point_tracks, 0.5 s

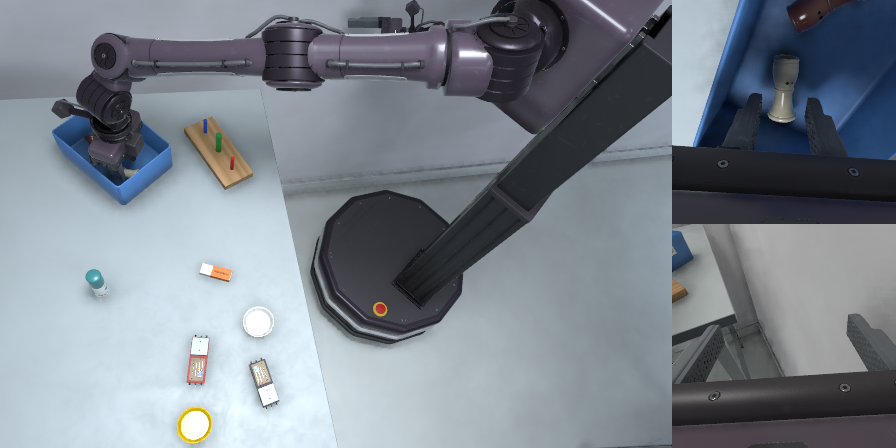R 34 -438 1219, -99 -7 13, 12 -87 48, 110. L -425 -119 1030, -21 43 88, 26 -84 47, 38. Camera 1001, 22 -42 -88
0: (399.8, 40.2, 1.204)
1: (346.2, 58.6, 1.187)
2: (352.0, 20.8, 1.250)
10: (113.2, 128.7, 0.924)
11: (130.2, 152.5, 1.043)
12: (117.0, 175.3, 1.016)

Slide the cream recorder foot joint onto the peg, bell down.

0: (399.8, 40.3, 1.203)
1: (346.2, 58.6, 1.187)
2: (351.9, 20.8, 1.250)
10: (116.1, 139.4, 0.952)
11: (132.1, 161.2, 1.072)
12: (119.2, 183.7, 1.044)
